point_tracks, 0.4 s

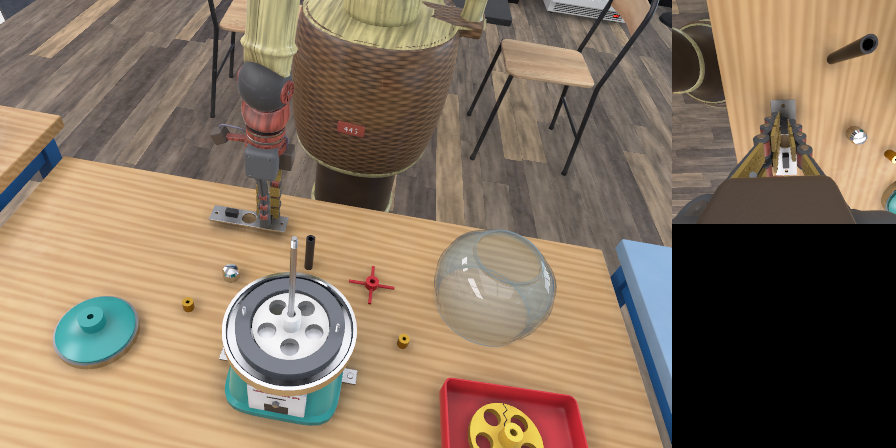R -133 -21 914, -10 68 72, -14 71 -69, 11. Base. Camera 1422, 9 -68 -73
0: (265.3, 163.8, 0.827)
1: (267.7, 206.5, 0.924)
2: (263.8, 217.7, 0.903)
base: (0.000, 0.000, 0.000)

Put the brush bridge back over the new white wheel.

0: (267.4, 123.9, 0.744)
1: (269.1, 177.4, 0.838)
2: (266.3, 184.9, 0.824)
